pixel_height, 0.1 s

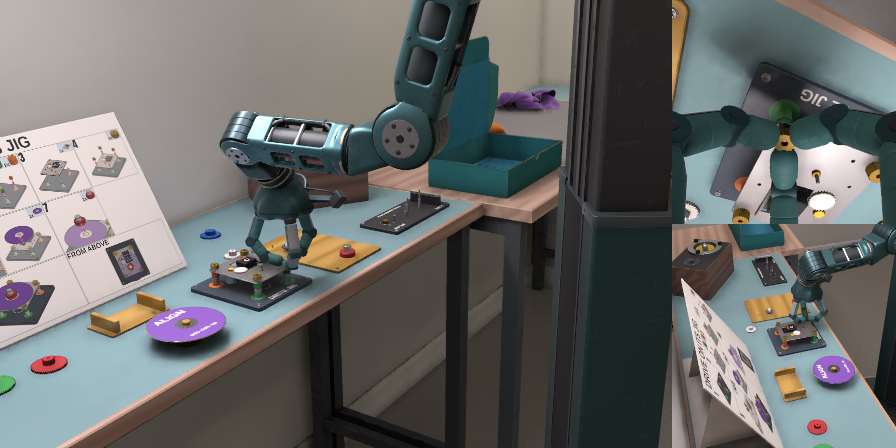R -99 508 1271, 0 100 0, -67 0 -74, 10, tips 0 -13 135, 12 7 136, -12 7 136. Base. Camera 543, -1 32 95, 100 3 0

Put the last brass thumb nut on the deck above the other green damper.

R286265035500500500498t500500499i500500499m500500500 B500500500
